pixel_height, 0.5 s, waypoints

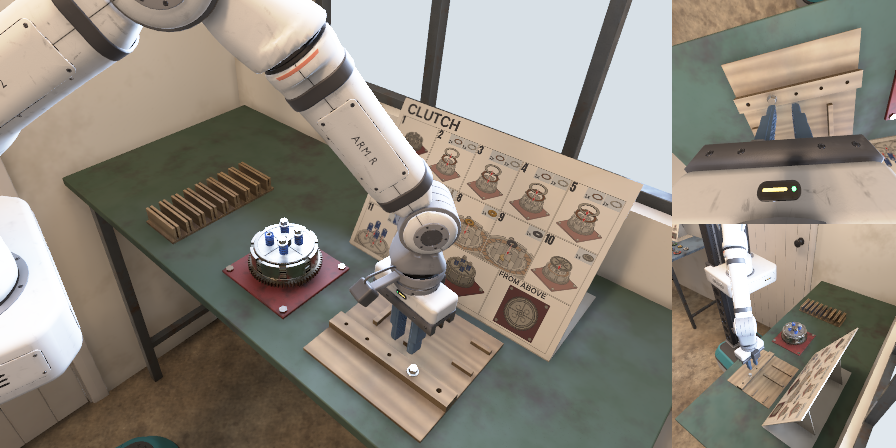R 106 592 483, -1 100 1, -63 -2 78, 22. Camera 672, 0 62 78, 100 -1 0

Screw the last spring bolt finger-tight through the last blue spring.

R414357054500485499500
